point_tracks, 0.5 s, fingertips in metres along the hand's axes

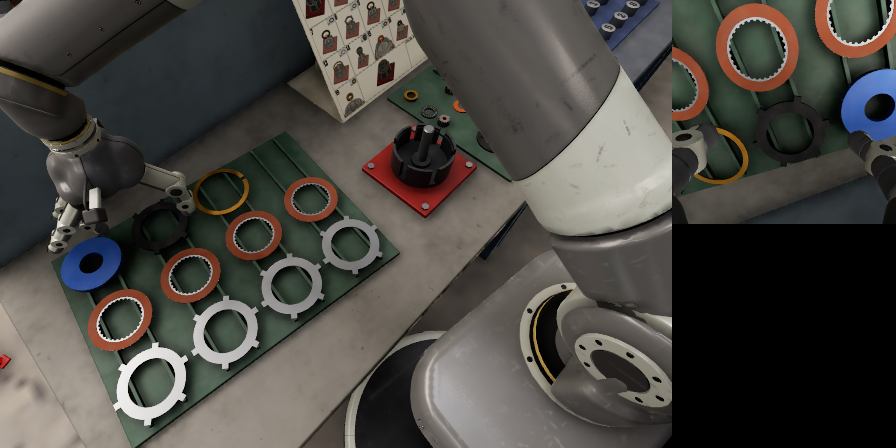R -313 -14 646, 3 51 86, -97 23 -10, 118, tips 0 -72 176, 30 125 157, 0 69 178, -30 125 157. Base. Camera 670, -2 -50 -86
0: (100.9, 168.0, 0.543)
1: (183.8, 204.9, 0.653)
2: (97.0, 224.4, 0.639)
3 thumb: (0.000, -0.072, 0.176)
4 index: (0.030, 0.125, 0.157)
5 middle: (0.000, 0.069, 0.178)
6 ring: (-0.030, 0.125, 0.157)
base: (0.000, 0.000, 0.000)

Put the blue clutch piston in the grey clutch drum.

0: (27.9, 207.4, 0.562)
1: (119.6, 239.1, 0.671)
2: (33.2, 253.6, 0.659)
3 thumb: (0.000, -0.071, 0.175)
4 index: (0.030, 0.126, 0.157)
6 ring: (-0.030, 0.126, 0.157)
